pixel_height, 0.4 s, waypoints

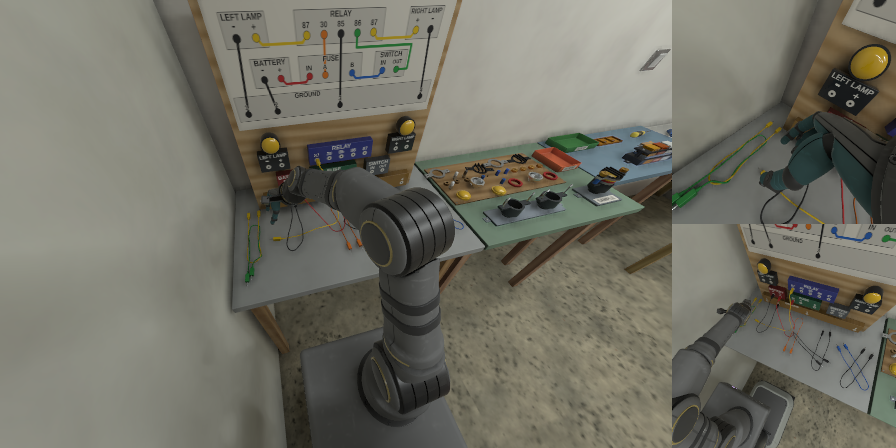R -197 493 482, -38 91 -17, -41 0 91, 31, tips 13 10 105, 13 69 106, 5 37 62. Base. Head -15 48. Camera 669, 0 74 67, 100 0 0

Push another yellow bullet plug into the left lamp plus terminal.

R260250051492543534501t500500500i500500500m500500500 B500500500 E500500
